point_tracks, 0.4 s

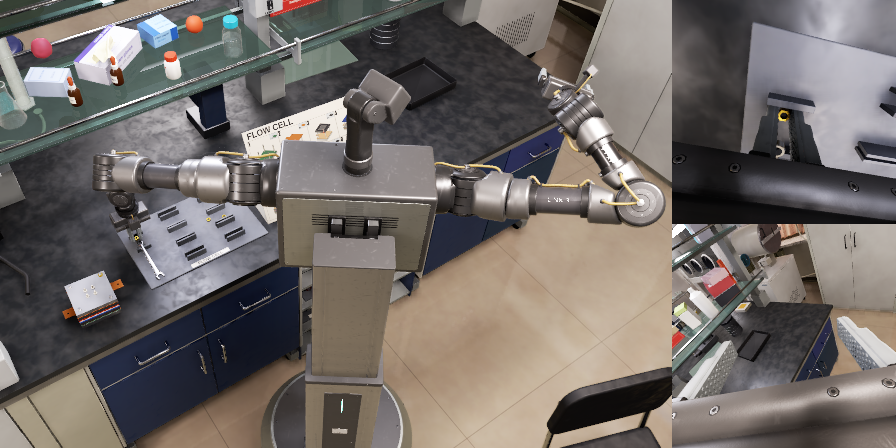R 597 -373 1760, 24 -50 83, 93 37 -4, 110. L -643 39 2166, -3 66 75, 83 -40 38, 13. Base. Camera 1710, 3 -65 -76
0: (565.9, 96.3, 1.660)
1: (540.2, 71.4, 1.763)
2: (587.2, 89.2, 1.757)
10: (127.4, 210.2, 2.076)
11: (139.7, 233.2, 2.173)
12: (129.9, 237.3, 2.160)
base: (0.000, 0.000, 0.000)

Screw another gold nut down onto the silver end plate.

0: (565.9, 96.3, 1.660)
1: (540.3, 71.4, 1.762)
2: (587.3, 89.2, 1.757)
10: (117.6, 209.2, 2.012)
11: (130.2, 232.7, 2.110)
12: (121.0, 237.2, 2.097)
